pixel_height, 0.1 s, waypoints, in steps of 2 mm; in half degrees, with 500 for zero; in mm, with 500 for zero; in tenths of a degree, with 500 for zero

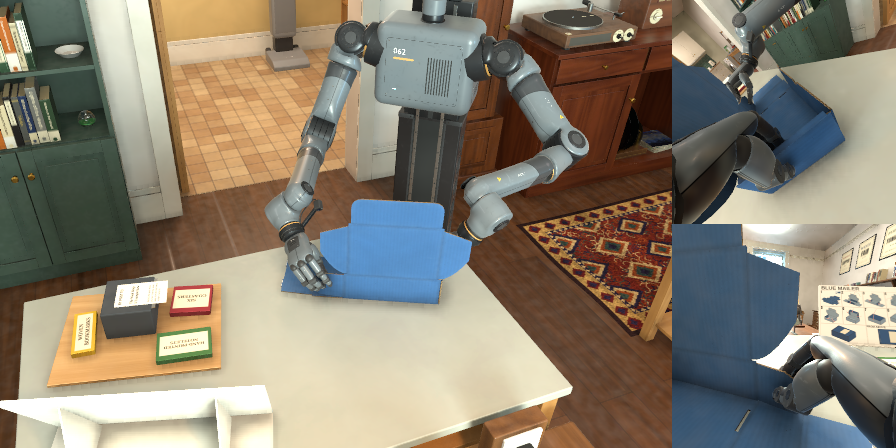R -17 982 1140, 59 73 -33, -13 -32 -94, 1, tips 17 36 123, 24 55 125, 6 52 122, -13 48 120. L 263 981 1174, 0 100 -2, 99 -1 -11, 4, tips 17 -36 123, 24 -57 124, 6 -56 123, -14 -43 56. Base. Camera 1829, 1 58 81, 100 -1 0

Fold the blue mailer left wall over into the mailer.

R325281422500500500502t499498500i500500500m500502500r500502500 L437275419501500498496t502487496i500504499m500504499r500500500 B500500500
